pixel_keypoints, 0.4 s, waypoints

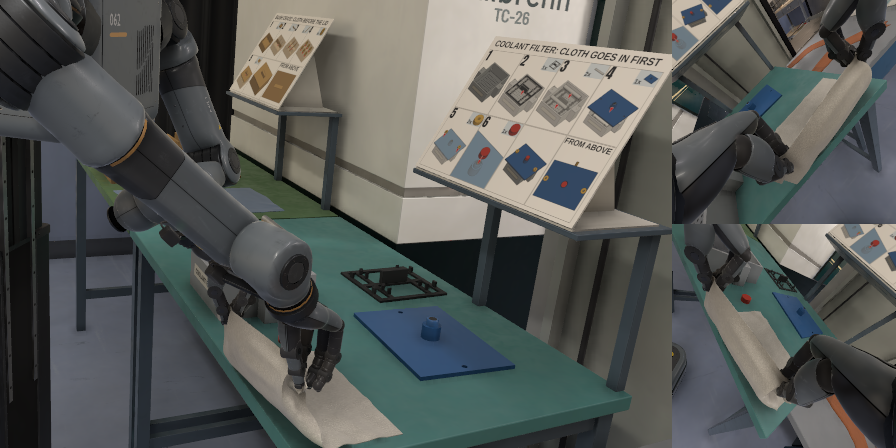R -48 205 961, -10 96 27, 54 -18 82, 0, tips 14 43 123, 24 50 125, 6 53 126, -13 47 121. L -166 145 1123, -10 96 27, -97 -3 -24, 0, tips 16 -41 124, 24 -50 125, 6 -47 124, -13 -48 121. Base. Camera 1366, 10 -96 -28

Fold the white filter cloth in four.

R495600520475727510487720513t508533482i498478489m500486493r500500500 L430529518413632516425634515t506466482i498522489m500510494r499500500 B500500500
